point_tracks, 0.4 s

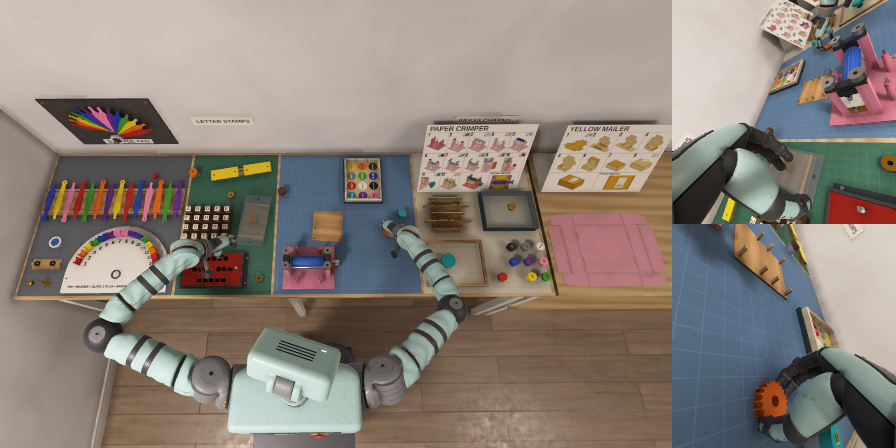R 216 28 1499, 16 22 96, -65 -71 27, 31, tips 12 16 104, 20 61 105, 6 59 105. L -374 90 1276, -1 37 93, -64 72 -29, 38, tips 13 -14 104, 20 -64 105, 5 -64 105. Base. Camera 1420, 0 -37 -93
0: (387.6, 223.5, 1.384)
1: (392.8, 234.5, 1.493)
2: (384.1, 225.5, 1.506)
3: (0.012, 0.016, 0.104)
4: (0.020, 0.061, 0.105)
5: (0.006, 0.059, 0.105)
10: (216.4, 237.8, 1.164)
11: (220.4, 255.4, 1.267)
12: (232.5, 243.1, 1.284)
13: (0.013, -0.014, 0.104)
14: (0.020, -0.064, 0.105)
15: (0.005, -0.064, 0.105)
base: (0.000, 0.000, 0.000)

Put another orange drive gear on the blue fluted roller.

0: (387.7, 223.3, 1.381)
1: (391.6, 232.9, 1.492)
2: (385.5, 226.6, 1.501)
3: (0.015, 0.040, 0.098)
4: (0.019, 0.048, 0.102)
5: (0.005, 0.050, 0.101)
